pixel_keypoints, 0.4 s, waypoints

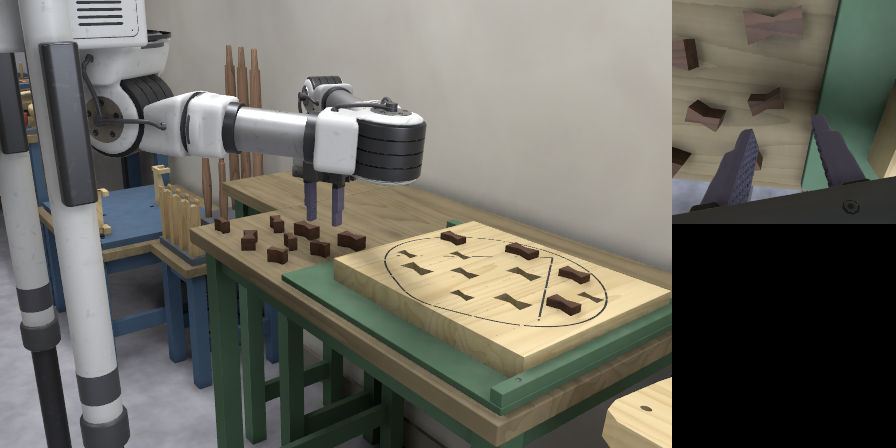R -22 -14 1272, 0 95 32, 83 18 -53, 46. Base. Camera 485, 0 -95 -33

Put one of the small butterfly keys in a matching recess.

R482410518468498517497507518 B500500500
